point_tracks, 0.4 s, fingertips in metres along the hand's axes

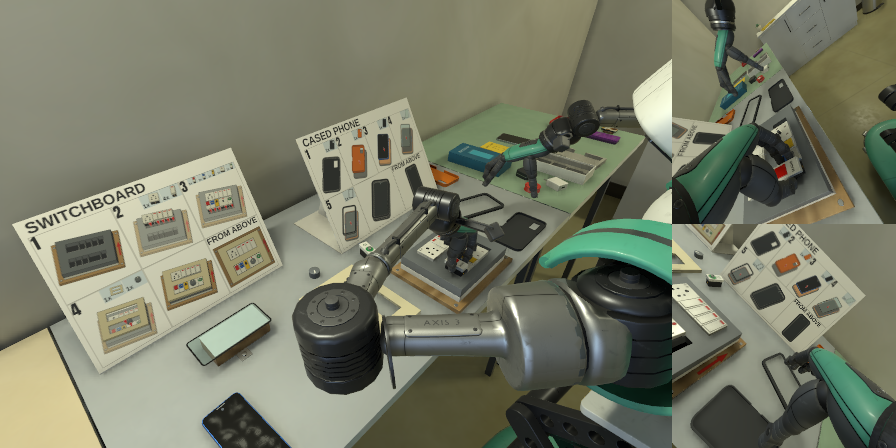R 441 -93 1000, 2 82 57, -83 -31 47, 96, tips 15 -12 123, 21 106 124, 4 106 125, -13 107 122, -28 104 102. L 261 81 846, 4 81 58, -66 46 -59, 23, tips 14 -26 125, 25 -62 126, 6 -65 125, -10 -42 56, -22 -41 51. Camera 633, -2 -82 -58
0: (520.8, 141.9, 0.931)
1: (533.2, 192.5, 0.972)
2: (485.9, 180.3, 1.027)
3 thumb: (0.015, -0.012, 0.123)
4 index: (0.021, 0.106, 0.124)
5 middle: (0.004, 0.106, 0.125)
6 ring: (-0.013, 0.107, 0.122)
7 little: (-0.028, 0.104, 0.102)
10: (464.8, 214.6, 0.776)
11: (451.6, 266.0, 0.833)
12: (461.3, 255.7, 0.858)
13 thumb: (0.014, -0.026, 0.125)
14 index: (0.025, -0.062, 0.126)
15 middle: (0.006, -0.065, 0.125)
16 ring: (-0.010, -0.042, 0.056)
17 little: (-0.022, -0.041, 0.051)

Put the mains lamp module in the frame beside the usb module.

0: (520.7, 141.9, 0.931)
1: (533.1, 192.4, 0.973)
2: (485.8, 180.3, 1.027)
10: (469.2, 201.1, 0.770)
11: (453.2, 256.8, 0.823)
12: (470.3, 237.7, 0.865)
13 thumb: (0.015, -0.011, 0.125)
14 index: (0.024, -0.083, 0.126)
15 middle: (0.006, -0.082, 0.126)
16 ring: (-0.010, -0.040, 0.063)
17 little: (-0.022, -0.040, 0.055)
